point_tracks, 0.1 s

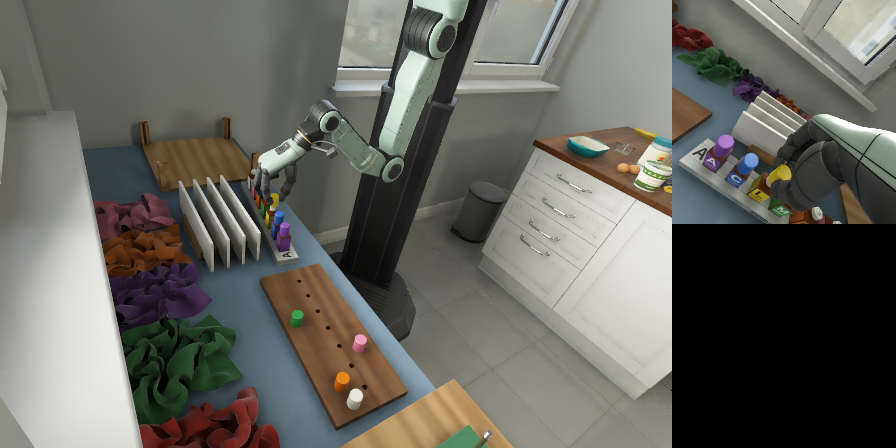R -174 -76 1057, -19 80 57, -89 11 -45, 16, tips 19 36 148, 31 70 150, 8 72 149, -14 51 68. Base. Camera 709, 17 -79 -58
0: (277.8, 157.7, 0.989)
1: (279.3, 195.4, 1.065)
2: (267.1, 196.4, 1.049)
3: (0.019, 0.036, 0.148)
4: (0.031, 0.070, 0.150)
5: (0.008, 0.072, 0.149)
6: (-0.014, 0.051, 0.068)
base: (0.000, 0.000, 0.000)

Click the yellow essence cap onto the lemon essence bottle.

0: (277.6, 158.5, 0.989)
1: (276.6, 196.3, 1.062)
2: (269.3, 196.9, 1.053)
3: (0.022, 0.055, 0.143)
4: (0.029, 0.060, 0.147)
5: (0.007, 0.065, 0.146)
